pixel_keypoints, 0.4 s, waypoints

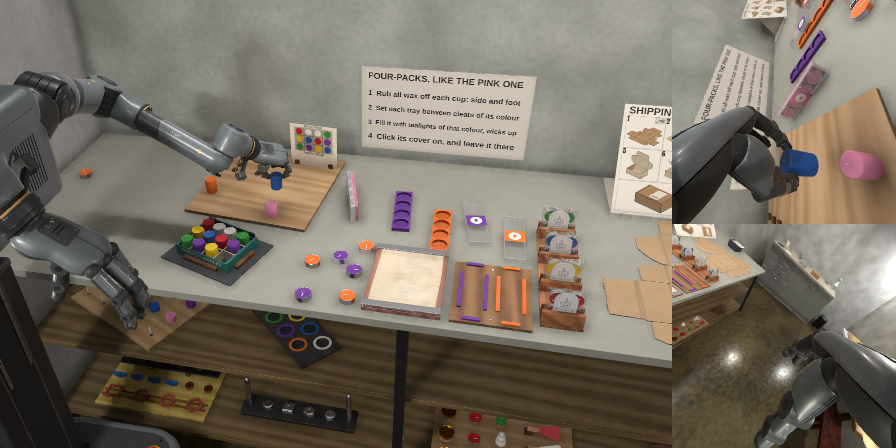R -309 97 850, 3 81 58, 98 9 -17, 96, tips 17 -13 122, 29 106 123, 6 107 125, -18 107 121. L -171 -142 1851, -3 43 90, -96 23 -14, 16, tips 16 -24 123, 25 -68 125, 6 -45 64, -13 -42 57. Base. Camera 1883, -3 -81 -58

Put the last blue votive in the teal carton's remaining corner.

R241497500 L409422429408457433416455433t502490498i499510498m500500500r500501501 B500500500
